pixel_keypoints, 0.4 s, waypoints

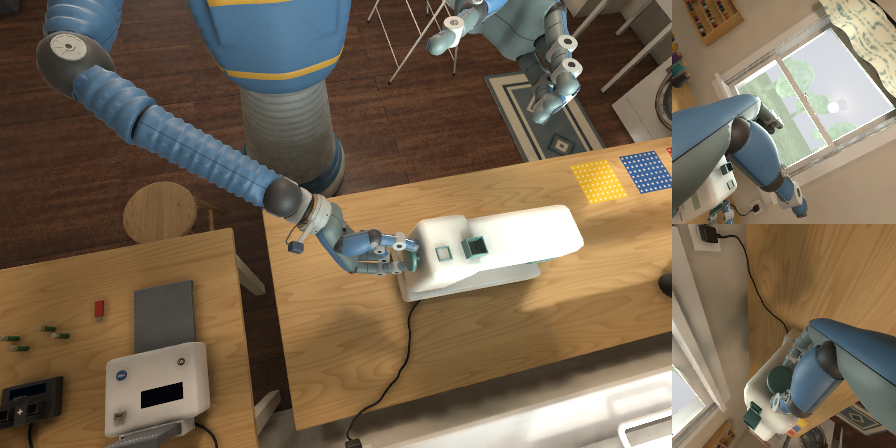R 160 76 746, 99 9 -7, 0 59 81, 42, tips 25 27 198, 26 118 200, 11 71 102, -19 68 90. L 234 -228 457, -42 82 -38, -90 -42 11, 154, tips 26 17 196, 37 -167 199, 7 -168 200, -22 -169 194. Camera 1722, 5 -35 -94

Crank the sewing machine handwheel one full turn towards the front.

R516553506567535521568561475t502514499i501486498m500500500r500500500 L679190500605230500721295500
